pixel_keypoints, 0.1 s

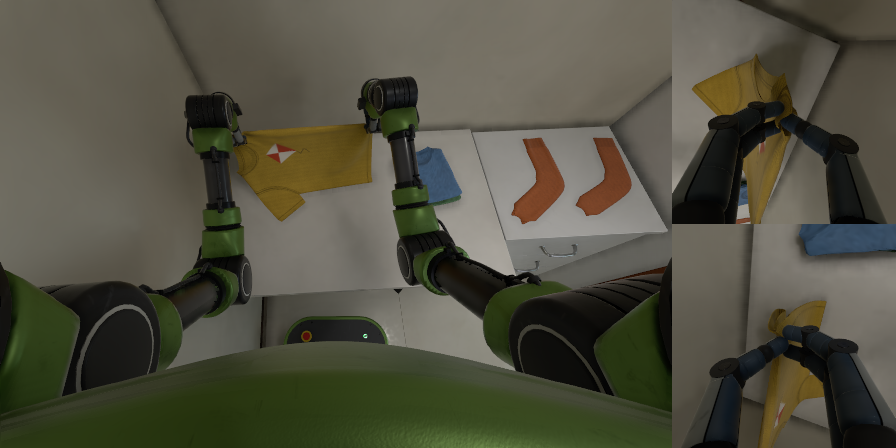R 98 -293 836, -1 18 98, 35 92 -17, 0, tips 0 -4 141, 12 7 144, -12 5 144. L -277 -252 818, -1 18 98, -25 -95 17, 0, tips 0 5 141, 12 -8 144, -12 -7 144. Base. Camera 1657, 0 -40 -92

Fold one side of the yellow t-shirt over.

R539292470531327474534335475t500521486i500481490m500482490 L383314468399346473400355474t500478487i500520490m500519490
